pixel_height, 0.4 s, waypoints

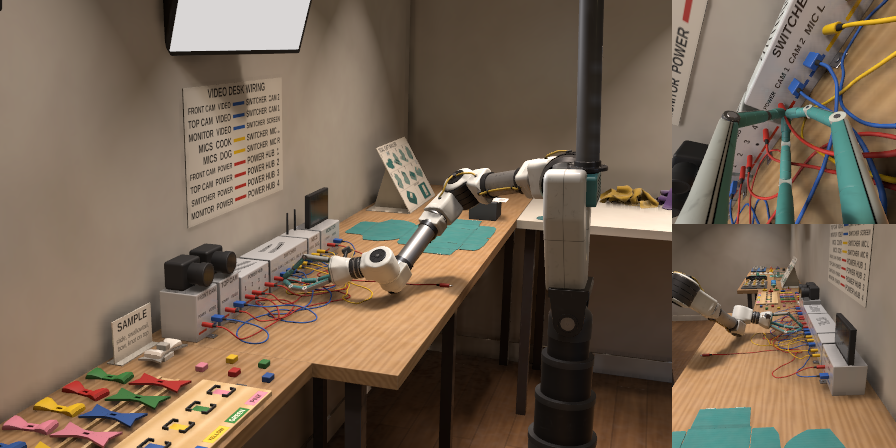R -138 674 2263, -91 24 34, 23 97 -8, 1, tips 0 -4 198, 5 6 197, -5 7 197. Base. Camera 717, 0 22 98, 100 0 0

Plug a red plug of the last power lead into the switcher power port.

R283277042500500500513t500507497i476485488m523484488 B500500500
